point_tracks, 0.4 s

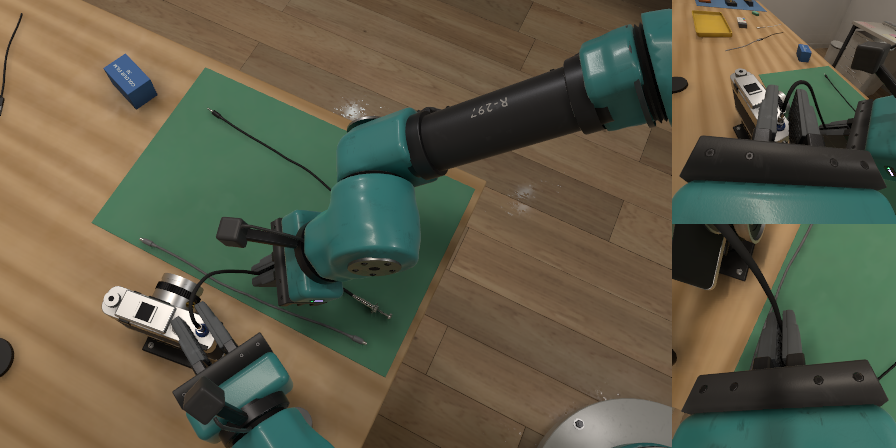R -78 60 694, -60 29 74, -12 -95 28, 3. L -139 101 582, -58 -73 36, 82 -53 22, 16. Camera 712, 0 -38 -93
0: (329.7, 247.2, 0.605)
1: (270.2, 283.3, 0.691)
2: (268.5, 264.2, 0.697)
10: (259.7, 427.8, 0.538)
11: (211.4, 314.2, 0.586)
12: (180.3, 334.6, 0.578)

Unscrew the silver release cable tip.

0: (329.5, 247.3, 0.605)
1: (269.9, 282.1, 0.691)
2: (268.4, 265.7, 0.697)
10: (209.1, 450.5, 0.531)
11: (212.5, 320.9, 0.584)
12: (176.7, 328.3, 0.580)
